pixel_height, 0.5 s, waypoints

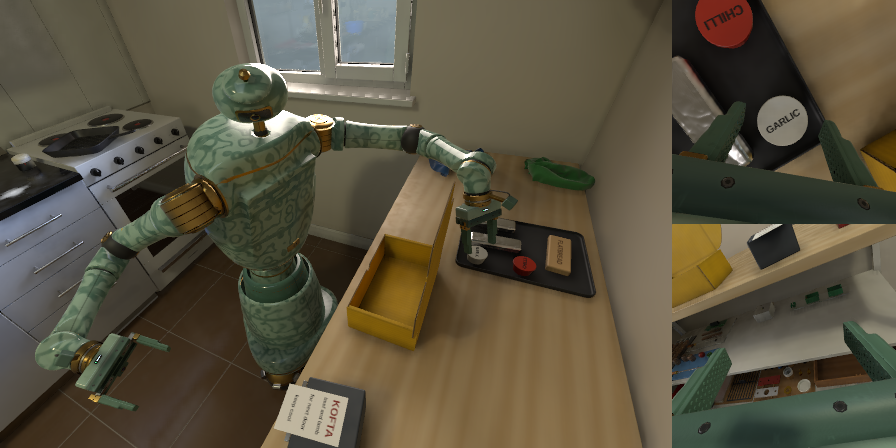R -459 652 307, 95 22 -21, -26 19 -95, 110. L 353 608 617, 14 94 -32, -92 0 -40, 73. Base. Camera 670, -5 63 77, 100 7 0

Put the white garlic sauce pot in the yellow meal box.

R147375018 L478251035500500500500 B500500500
